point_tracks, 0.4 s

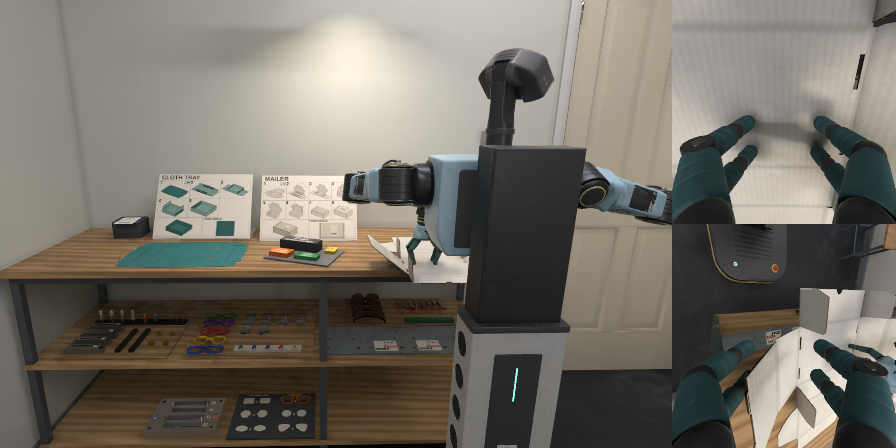R 578 76 1412, -51 84 19, -86 -49 -15, 60, tips 19 -38 131, 19 39 131, -19 38 131, -19 -39 131. L 319 130 1520, 0 97 24, -100 0 -3, 60, tips 19 38 131, 19 -38 131, -19 -38 131, -19 38 131. Base. Camera 514, 1 -97 -25
0: (526.6, 215.8, 1.389)
1: (514.8, 251.2, 1.418)
2: (496.0, 239.9, 1.406)
3: (0.019, -0.038, 0.131)
4: (0.019, 0.039, 0.131)
5: (-0.019, 0.038, 0.131)
6: (-0.019, -0.039, 0.131)
10: (424.3, 226.9, 1.491)
11: (411.6, 258.7, 1.519)
12: (433.3, 258.6, 1.522)
13: (0.019, 0.038, 0.131)
14: (0.019, -0.038, 0.131)
15: (-0.019, -0.038, 0.131)
16: (-0.019, 0.038, 0.131)
base: (0.000, 0.000, 0.000)

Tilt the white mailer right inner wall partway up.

0: (492.7, 195.6, 1.372)
1: (490.5, 232.6, 1.402)
2: (468.6, 226.3, 1.394)
4: (0.019, 0.038, 0.131)
6: (-0.019, -0.037, 0.131)
10: (424.1, 230.5, 1.494)
11: (411.5, 262.2, 1.522)
12: (432.6, 262.2, 1.524)
13: (0.019, 0.035, 0.132)
14: (0.019, -0.039, 0.132)
15: (-0.019, -0.039, 0.132)
16: (-0.019, 0.040, 0.132)
